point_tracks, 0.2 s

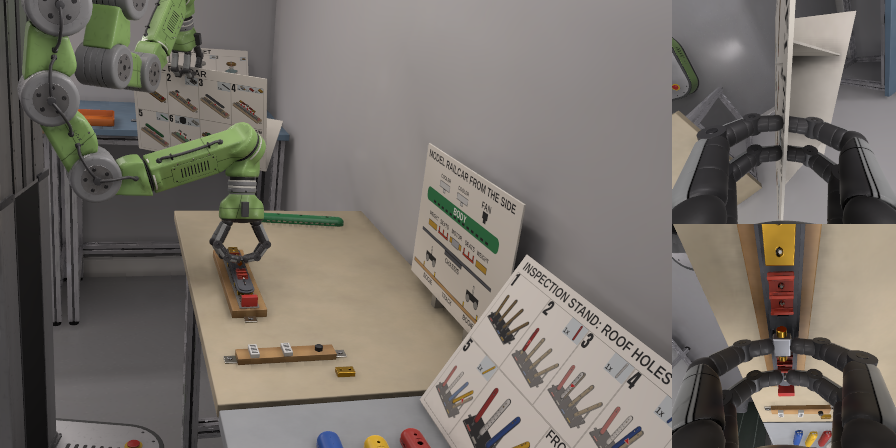R -203 85 1594, -3 100 7, 96 1 28, 14, tips 18 -16 131, 18 14 131, -18 10 129, -18 -10 129. L -429 -433 2188, -1 78 62, 24 -60 76, 0, tips 17 6 130, 18 -8 129, -18 -8 129, -18 6 130. Base. Camera 681, 9 -94 -33
0: (240.7, 206.5, 1.586)
1: (231.5, 262.9, 1.589)
2: (247.4, 262.8, 1.599)
3: (0.018, -0.016, 0.131)
4: (0.018, 0.014, 0.131)
5: (-0.018, 0.010, 0.129)
6: (-0.018, -0.010, 0.129)
10: (183.4, 35.9, 2.113)
11: (189.4, 72.9, 2.195)
12: (186.8, 76.0, 2.180)
13: (0.017, 0.006, 0.130)
14: (0.018, -0.008, 0.129)
15: (-0.018, -0.008, 0.129)
16: (-0.018, 0.006, 0.130)
base: (0.000, 0.000, 0.000)

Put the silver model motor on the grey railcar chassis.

0: (241.0, 209.5, 1.591)
1: (234.9, 265.8, 1.595)
2: (244.5, 265.7, 1.601)
3: (0.018, -0.013, 0.130)
4: (0.018, 0.008, 0.128)
5: (-0.018, 0.009, 0.129)
6: (-0.018, -0.009, 0.129)
10: (183.4, 35.7, 2.112)
11: (189.5, 72.5, 2.195)
12: (186.8, 75.7, 2.180)
13: (0.018, -0.011, 0.115)
14: (0.018, 0.019, 0.106)
15: (-0.017, 0.018, 0.107)
16: (-0.018, -0.021, 0.102)
